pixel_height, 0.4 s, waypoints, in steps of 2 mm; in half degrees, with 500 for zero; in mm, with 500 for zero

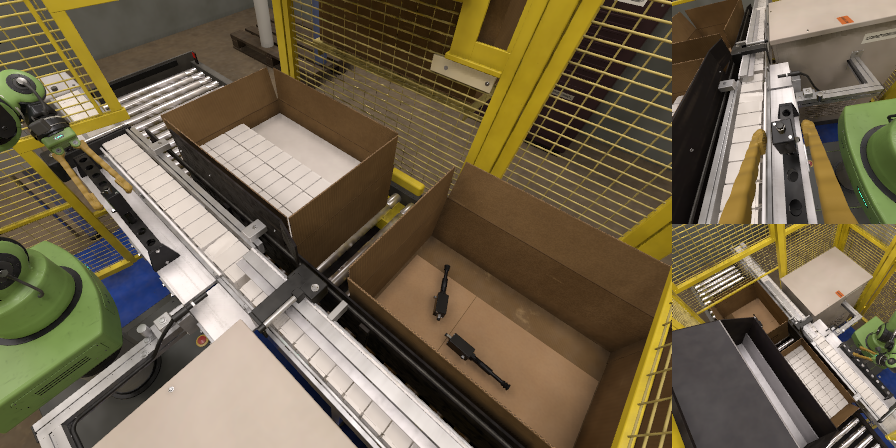R -513 536 493, 55 70 -46, -64 0 -77, 54. Camera 1515, 0 79 61, 100 0 0

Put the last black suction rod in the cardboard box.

R111195489500500500455
